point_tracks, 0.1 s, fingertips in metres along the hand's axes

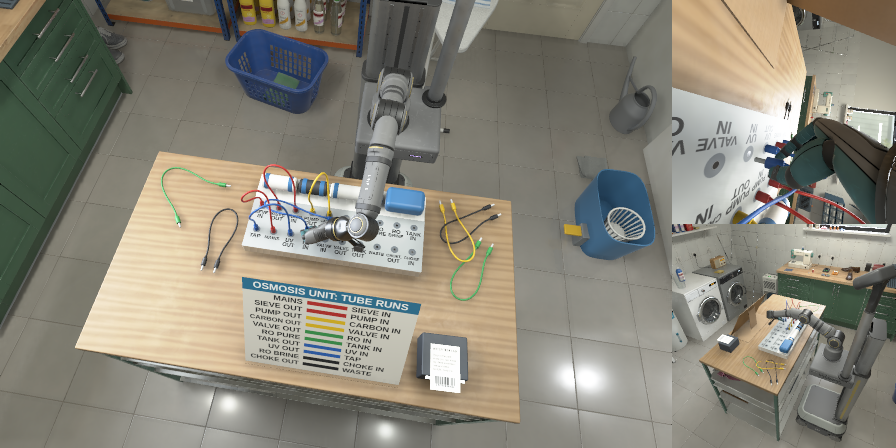R -82 19 1220, -33 -23 92, -89 39 -22, 3, tips 11 28 105, 13 49 106, 5 38 52. Base. Camera 1191, 2 -45 -89
0: (319.0, 240.4, 1.110)
1: (310.6, 227.9, 1.223)
2: (303.5, 231.0, 1.218)
3 thumb: (0.011, 0.028, 0.105)
4 index: (0.013, 0.049, 0.106)
5 middle: (0.005, 0.038, 0.052)
base: (0.000, 0.000, 0.000)

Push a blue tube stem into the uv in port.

0: (318.1, 241.3, 1.113)
1: (309.4, 228.9, 1.225)
2: (303.2, 231.6, 1.220)
3 thumb: (0.013, 0.040, 0.101)
4 index: (0.015, 0.036, 0.102)
